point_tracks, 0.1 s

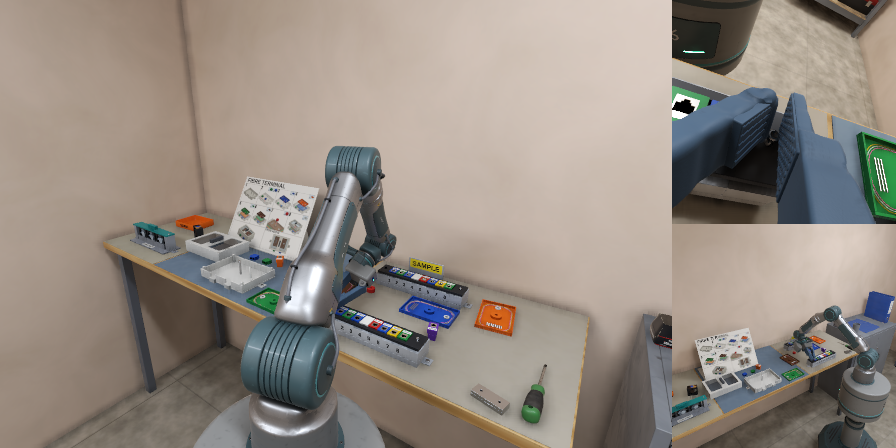R -19 215 1015, -62 65 -44, -76 -36 54, 7. Base. Camera 597, 0 -95 -32
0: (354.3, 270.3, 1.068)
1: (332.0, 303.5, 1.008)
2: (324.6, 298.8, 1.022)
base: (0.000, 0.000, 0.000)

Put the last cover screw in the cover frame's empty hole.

0: (354.3, 270.3, 1.068)
1: (334.1, 304.7, 1.004)
2: (322.6, 297.5, 1.027)
